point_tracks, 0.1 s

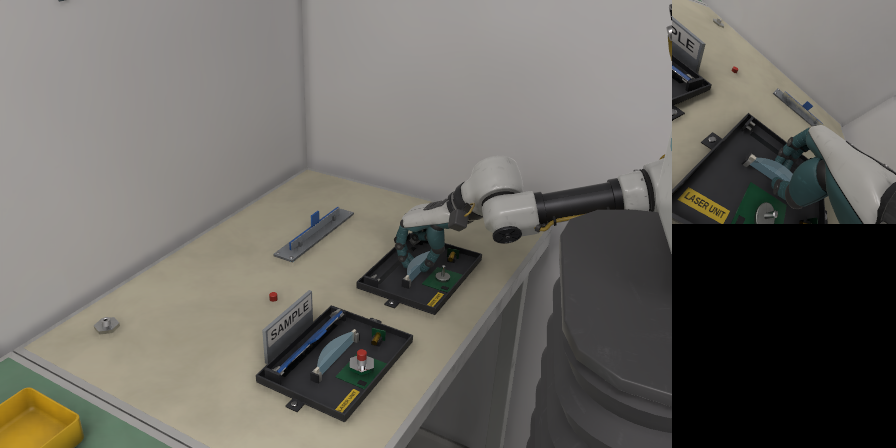R 142 68 1228, -8 83 55, -85 -35 40, 15, tips 15 31 124, 23 60 125, 6 60 126, -10 43 56, -22 42 51. Base. Camera 1477, -1 -88 -48
0: (425.4, 204.1, 1.162)
1: (423.7, 264.8, 1.221)
2: (406.4, 257.5, 1.235)
3: (0.015, 0.031, 0.124)
4: (0.023, 0.060, 0.125)
5: (0.006, 0.060, 0.126)
6: (-0.010, 0.043, 0.056)
7: (-0.022, 0.042, 0.051)
base: (0.000, 0.000, 0.000)

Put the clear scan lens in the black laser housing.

0: (425.5, 204.5, 1.163)
1: (420.1, 263.7, 1.225)
2: (410.0, 259.5, 1.233)
3: (0.015, 0.038, 0.122)
4: (0.023, 0.056, 0.124)
5: (0.006, 0.057, 0.124)
6: (-0.010, 0.043, 0.055)
base: (0.000, 0.000, -0.001)
